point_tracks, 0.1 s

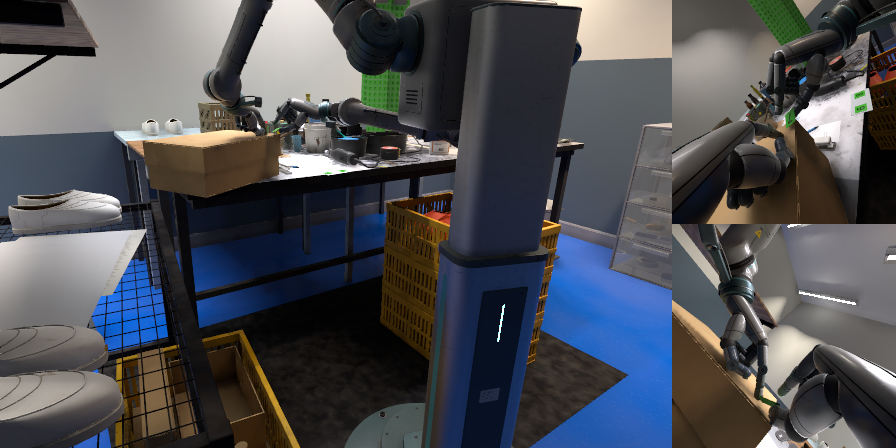R -174 -303 1285, -75 53 39, -64 -74 -21, 0, tips 15 34 122, 16 62 122, 7 37 87, -9 31 78, -18 32 70. L -242 -244 1235, 3 83 55, -19 55 -81, 0, tips 33 -78 94, 29 -111 115, 5 -29 74, -8 -26 69, -19 -28 65. Camera 1083, 1 -95 -32
0: (306.6, 98.8, 1.238)
1: (280.4, 126.8, 1.287)
2: (275.9, 121.5, 1.283)
3: (0.015, 0.034, 0.122)
4: (0.016, 0.062, 0.122)
5: (0.007, 0.037, 0.087)
6: (-0.009, 0.031, 0.078)
7: (-0.018, 0.032, 0.070)
10: (246.7, 99.5, 1.169)
11: (251.6, 141.4, 1.227)
12: (254.0, 138.8, 1.244)
13: (0.033, -0.078, 0.094)
14: (0.029, -0.111, 0.115)
15: (0.005, -0.029, 0.074)
16: (-0.008, -0.026, 0.069)
17: (-0.019, -0.028, 0.065)

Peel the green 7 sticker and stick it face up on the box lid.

0: (306.4, 99.0, 1.239)
1: (280.2, 127.0, 1.288)
2: (275.8, 121.7, 1.284)
3: (0.016, 0.034, 0.122)
5: (0.007, 0.036, 0.086)
6: (-0.009, 0.031, 0.077)
10: (246.8, 100.3, 1.171)
11: (251.5, 142.2, 1.228)
12: (253.9, 139.6, 1.245)
13: (0.033, -0.078, 0.095)
14: (0.028, -0.109, 0.116)
16: (-0.009, -0.026, 0.069)
17: (-0.018, -0.029, 0.065)
